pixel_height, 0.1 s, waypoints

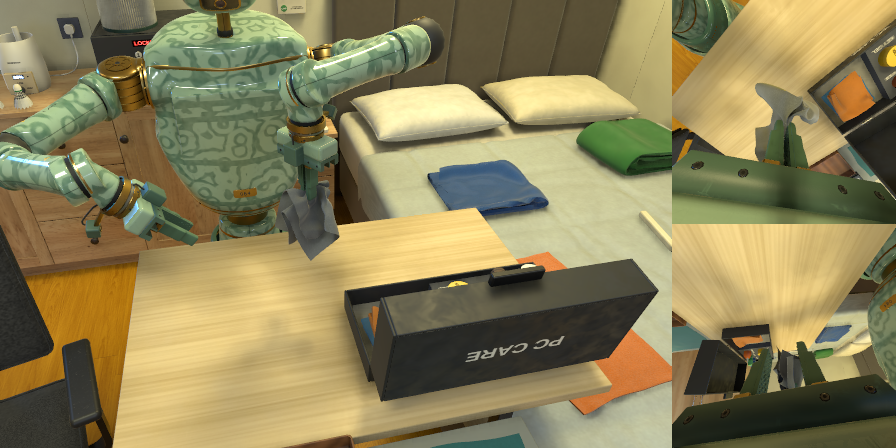R -273 572 752, 64 72 27, -41 2 91, 36. L -52 536 832, 0 100 -1, 75 -1 -66, 4. Base. Camera 811, 0 59 81, 100 0 0

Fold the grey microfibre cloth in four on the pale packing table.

R198227244504508486498 L309187287500488500496 B500500500
